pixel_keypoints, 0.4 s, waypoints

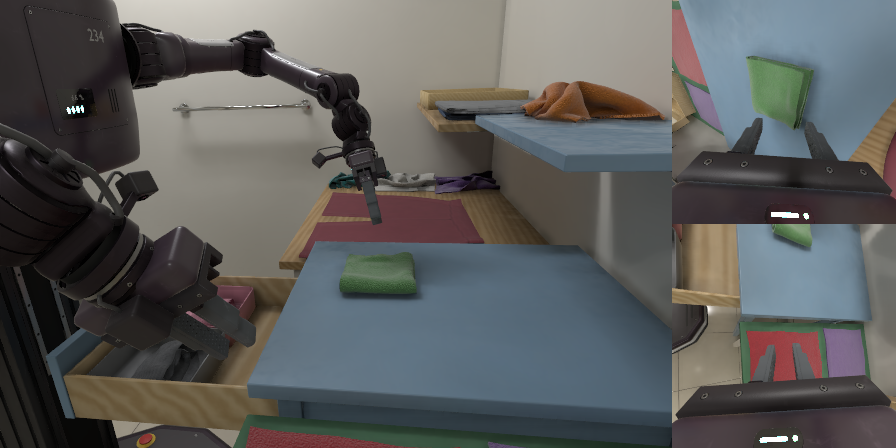R -102 111 394, 54 60 59, 84 -46 -29, 24. L 80 -17 827, 23 95 -19, 14 16 98, 60. Base. Camera 510, -4 -94 -33

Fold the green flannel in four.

R290572498377683499412657498 L520420350538502418536522413 B500500500
